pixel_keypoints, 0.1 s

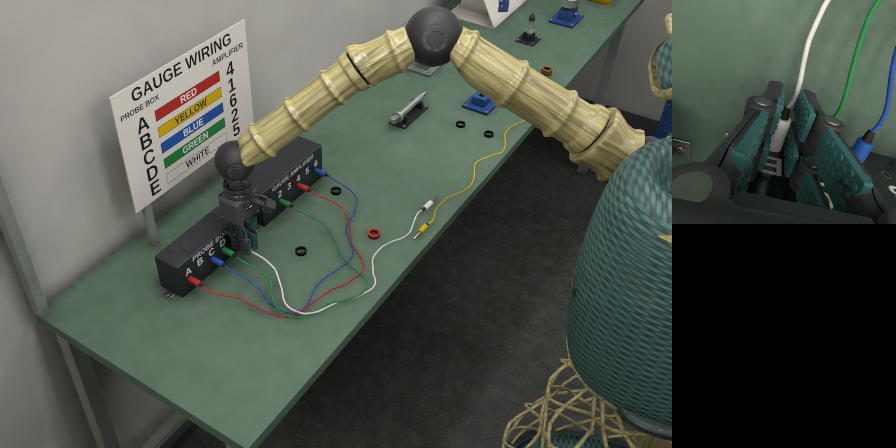R -211 42 1749, 1 76 65, -56 54 -63, 12. Base. Camera 1226, 0 -76 -65

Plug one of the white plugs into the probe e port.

R404467499412523497406530501 B500500500
